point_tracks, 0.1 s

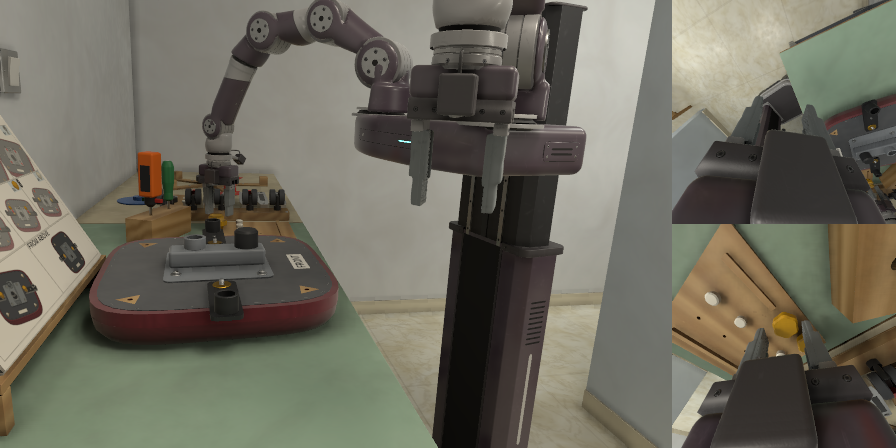R -315 -37 1351, -4 97 23, -95 -11 29, 50. L 117 -28 500, -4 97 23, -93 -12 35, 58. Base. Camera 1156, 4 -97 -23
0: (217.7, 164.8, 1.323)
1: (229.8, 210.5, 1.340)
2: (206.8, 207.8, 1.361)
10: (464.5, 69.3, 0.473)
11: (414.0, 190.7, 0.513)
12: (492.8, 198.7, 0.486)
base: (0.000, 0.000, 0.000)

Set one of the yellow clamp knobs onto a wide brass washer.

0: (217.5, 167.7, 1.326)
1: (229.4, 213.3, 1.344)
2: (206.6, 210.6, 1.364)
10: (464.4, 69.3, 0.473)
11: (414.0, 190.6, 0.513)
12: (492.7, 198.6, 0.486)
